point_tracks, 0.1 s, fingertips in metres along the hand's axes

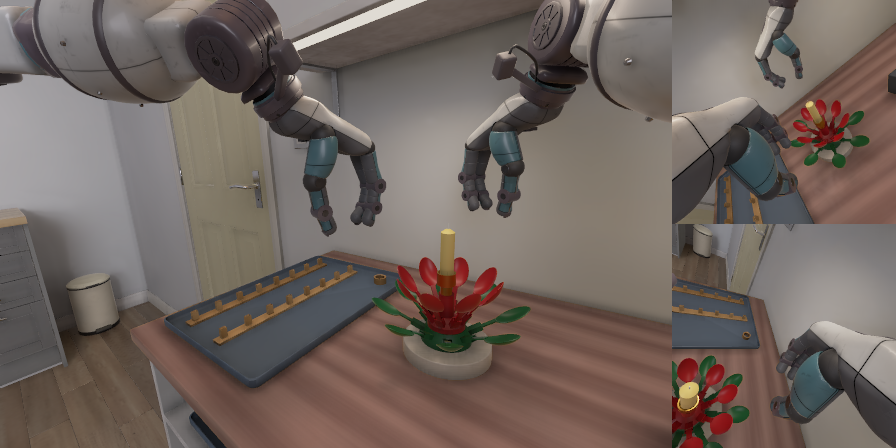R 258 -37 542, 6 97 23, -20 -21 96, 38, tips 21 28 153, 34 87 154, 9 87 154. L 14 -10 466, 9 96 25, -78 22 -58, 41, tips 21 -27 153, 34 -89 154, 9 -89 154. Base. Camera 323, -7 -97 -23
0: (493.7, 125.6, 0.514)
1: (502.4, 203.5, 0.514)
2: (479.4, 198.3, 0.570)
3 thumb: (0.021, 0.028, 0.153)
4 index: (0.034, 0.087, 0.154)
5 middle: (0.009, 0.087, 0.154)
10: (337.5, 129.1, 0.436)
11: (328.0, 220.7, 0.449)
12: (360.8, 211.6, 0.484)
13 thumb: (0.021, -0.027, 0.153)
14 index: (0.034, -0.089, 0.154)
15 middle: (0.009, -0.089, 0.154)
base: (0.000, 0.000, 0.000)

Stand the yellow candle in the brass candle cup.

0: (494.0, 125.8, 0.514)
1: (502.7, 203.6, 0.514)
2: (479.6, 198.4, 0.570)
10: (331.1, 131.8, 0.437)
11: (321.2, 223.1, 0.449)
12: (354.5, 214.2, 0.485)
14 index: (0.034, -0.090, 0.154)
